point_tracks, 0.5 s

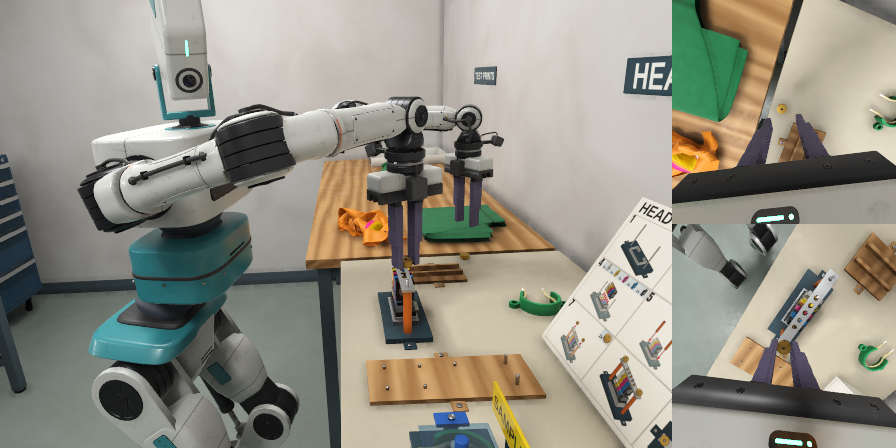R 128 64 860, 5 95 31, 90 -18 41, 24. L 340 -13 1217, 6 95 30, 44 24 -86, 44. Base. Camera 489, -6 -95 -30
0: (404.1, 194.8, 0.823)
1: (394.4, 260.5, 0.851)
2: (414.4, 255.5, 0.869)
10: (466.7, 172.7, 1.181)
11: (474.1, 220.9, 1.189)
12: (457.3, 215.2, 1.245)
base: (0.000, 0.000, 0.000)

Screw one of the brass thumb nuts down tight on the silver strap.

0: (405.6, 202.7, 0.821)
1: (401.5, 266.9, 0.854)
2: (410.6, 264.5, 0.862)
10: (466.7, 172.7, 1.181)
11: (474.1, 221.0, 1.189)
12: (457.3, 215.2, 1.245)
